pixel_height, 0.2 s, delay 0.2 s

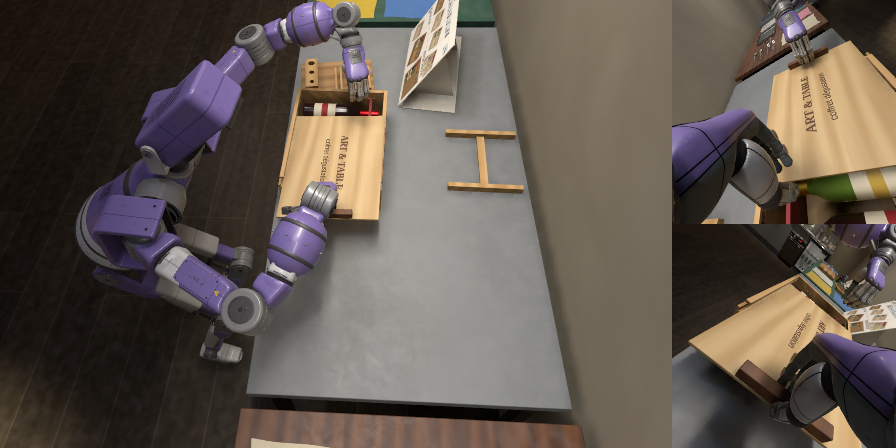R -80 1083 772, 5 100 0, 0 0 100, 17, tips 15 34 125, 21 67 126, 4 64 126, -13 63 122. L 7 1023 1167, 0 100 0, -25 0 97, 21, tips 15 -29 124, 21 -65 126, 4 -65 125, -13 -65 121. Base. Camera 1202, -4 83 56, 100 4 0

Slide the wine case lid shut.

R322213120500500500483t502522491i499486496m500491497r500497499 L352093179500500500501t500500500i500500500m500500500r500500500 B500500500
